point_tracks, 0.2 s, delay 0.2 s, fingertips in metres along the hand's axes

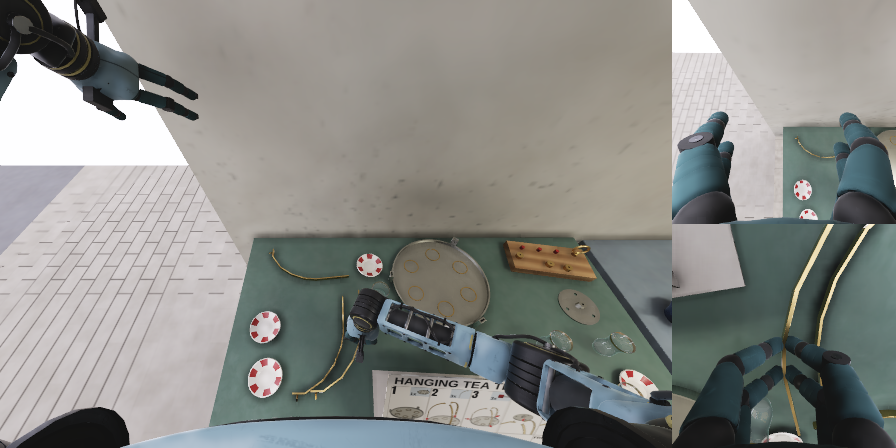R 71 322 728, 0 61 79, -98 -15 11, 0, tips 18 -7 130, 19 7 131, -19 6 131, -19 -7 130. L -330 -217 453, 0 -4 100, 100 0 0, 112, tips 19 66 131, 19 -66 131, -19 -66 131, -19 66 131. Base. Head 0 52. Camera 833, 0 -61 -79
0: (363.1, 321.1, 0.633)
1: (362.7, 334.1, 0.727)
2: (355.9, 332.8, 0.729)
3 thumb: (0.018, -0.007, 0.130)
4 index: (0.019, 0.007, 0.131)
5 middle: (-0.019, 0.006, 0.131)
6 ring: (-0.019, -0.007, 0.130)
10: (87.6, 63.6, 0.333)
11: (189.4, 103.5, 0.453)
12: (116.8, 103.5, 0.453)
13 thumb: (0.019, 0.066, 0.131)
14 index: (0.019, -0.066, 0.131)
15 middle: (-0.019, -0.066, 0.131)
16 ring: (-0.019, 0.066, 0.131)
base: (0.000, 0.000, 0.000)
head: (-0.001, 0.909)

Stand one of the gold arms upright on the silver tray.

0: (366.4, 312.2, 0.585)
1: (365.5, 327.5, 0.679)
2: (358.2, 326.1, 0.681)
3 thumb: (0.018, 0.018, 0.114)
4 index: (0.019, -0.030, 0.102)
5 middle: (-0.019, -0.030, 0.102)
6 ring: (-0.019, 0.027, 0.104)
10: (87.8, 63.6, 0.333)
11: (189.4, 103.5, 0.453)
12: (116.8, 103.4, 0.453)
